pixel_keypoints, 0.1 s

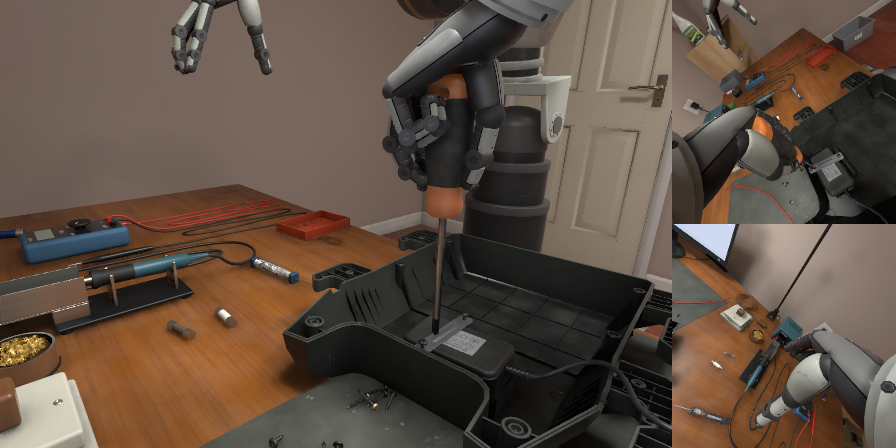R -127 -190 503, -1 95 30, -77 19 -60, 81, tips 13 -10 103, 18 89 104, 3 90 105, -11 90 102, -24 88 86. L 83 -37 312, 14 93 34, 76 12 -64, 20, tips 12 -24 104, 20 -55 105, 6 -57 104, -9 -36 47, -18 -35 43. Camera 254, 1 -95 -30

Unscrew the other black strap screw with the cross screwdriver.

R386115500430265500352261500 L600158517625427513600422495t502480493i498508498m499508496r500500500l500500500
